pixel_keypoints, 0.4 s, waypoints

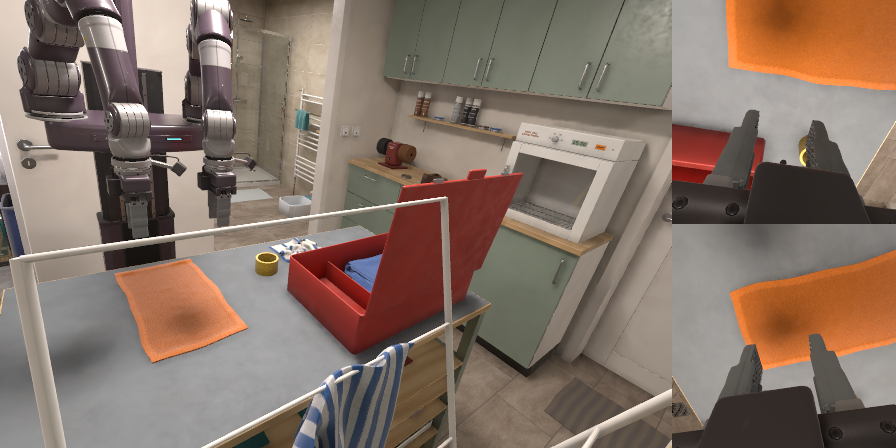R -431 7 740, -13 92 37, -60 -37 71, 45. L -293 -17 852, -13 91 38, -62 -38 69, 45. Base. Camera 1462, 13 -92 -38

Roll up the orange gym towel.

R300428493307517494302500494 L386423494380485495390501495
